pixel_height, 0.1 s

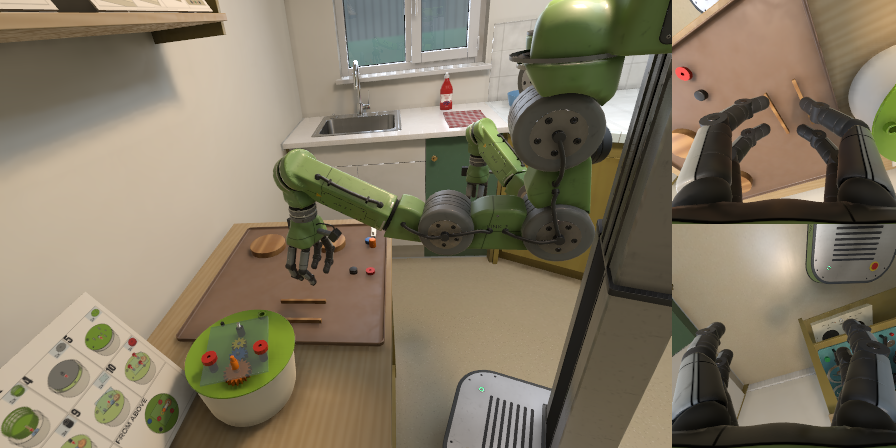R 423 612 1130, 0 100 0, -46 0 -89, 126, tips 18 -74 147, 18 74 147, -18 74 147, -18 -74 147. L -113 504 677, -1 100 1, -58 0 -81, 33, tips 18 24 147, 18 -24 147, -18 -24 147, -18 24 147. Base. Camera 647, -6 49 87, 99 12 0

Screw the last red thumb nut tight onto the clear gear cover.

R475203035i500500500m500500500r500500500 L321267132500462500499t500500500i500499500m500500500r500500500 B500500500
